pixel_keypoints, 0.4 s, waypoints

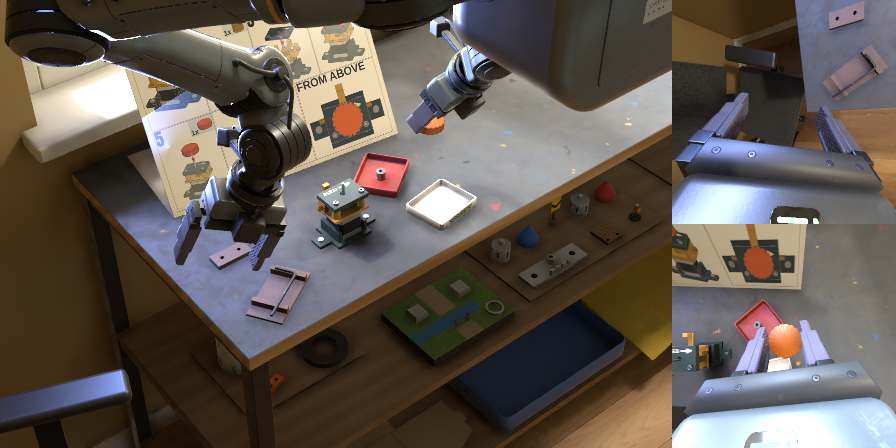R 145 -171 1768, -37 37 85, 72 -46 51, 43. L -152 40 1461, -38 64 66, 90 9 43, 94. Base. Camera 1148, -2 -75 -66

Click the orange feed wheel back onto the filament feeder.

R570325456523396455536376451 L413453500 B500500500
